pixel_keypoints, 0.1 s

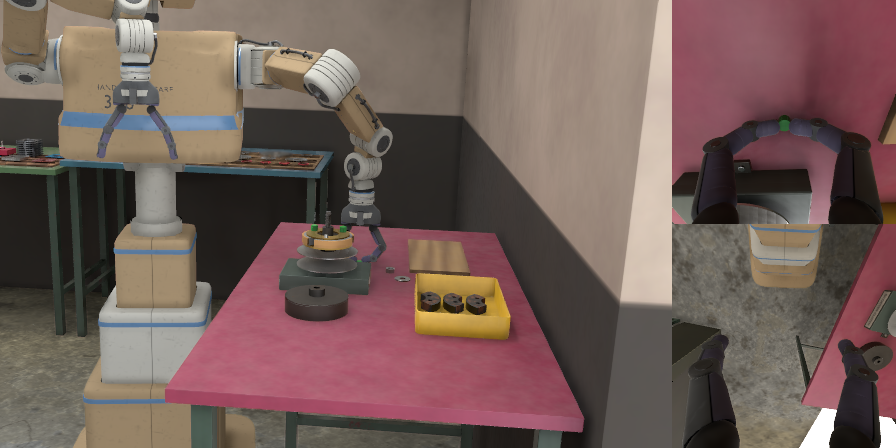R -413 -150 1565, -3 97 24, 100 1 10, 126, tips 0 -74 146, 0 74 147. L 55 94 1786, -3 97 23, 100 5 -8, 9, tips 0 13 130, 0 -12 131. Base. Camera 513, 3 -97 -23

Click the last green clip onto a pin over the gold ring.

L524479499526553499518552498t500491495i500516491 B500500500
